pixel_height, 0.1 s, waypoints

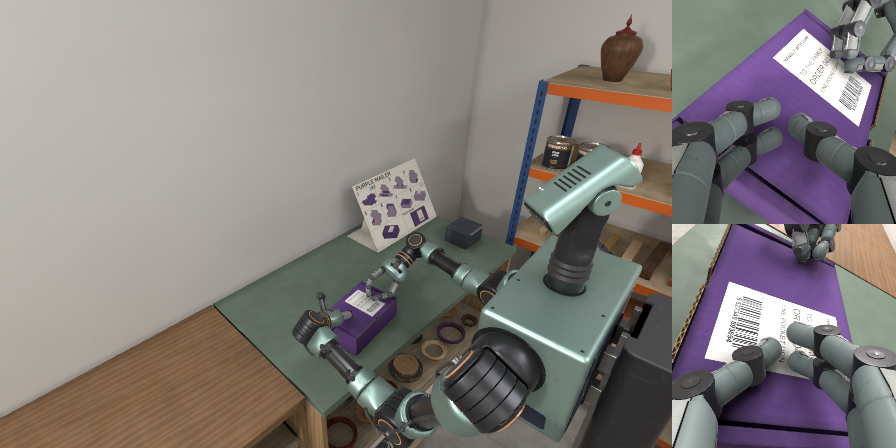R 88 915 1059, -70 47 -54, -72 -46 52, 3, tips 0 -10 145, 12 10 147, -12 10 147. L -19 908 962, 35 54 77, 92 -34 -18, 4, tips 0 12 146, 12 -11 147, -12 -8 146. Base. Camera 1008, -2 51 86, 100 4 0

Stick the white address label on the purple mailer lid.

R376300088497501498507t500493502i500500500m500501500 L340314097500500501503t500500500i500500500m500494502 B500500500
